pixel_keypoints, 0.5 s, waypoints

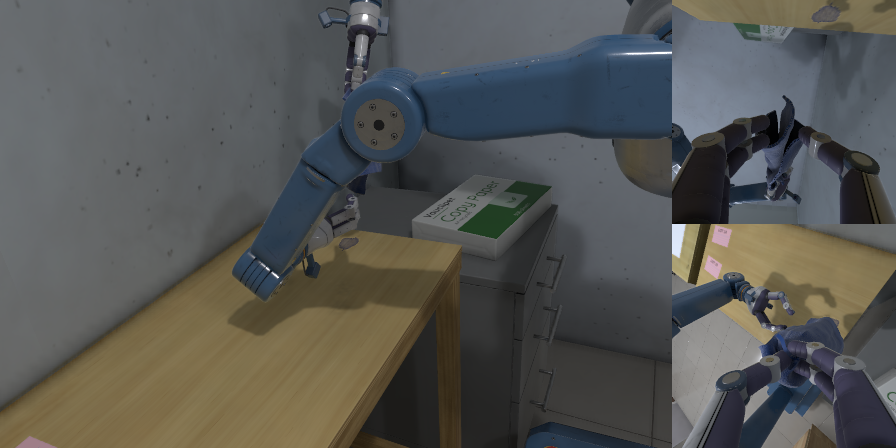R 36 -250 993, -12 99 1, -4 -1 100, 0, tips 0 0 143, 12 12 144, -12 16 145. L 3 -36 997, 49 -46 74, -86 -11 50, 32, tips 0 25 145, 12 -24 147, -12 -24 147. Camera 664, -11 -90 -42

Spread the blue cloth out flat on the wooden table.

R529187492522283492521287492t500516491i500488495m500485495 L472513545495454530519460525t500500500i500500500m500500500
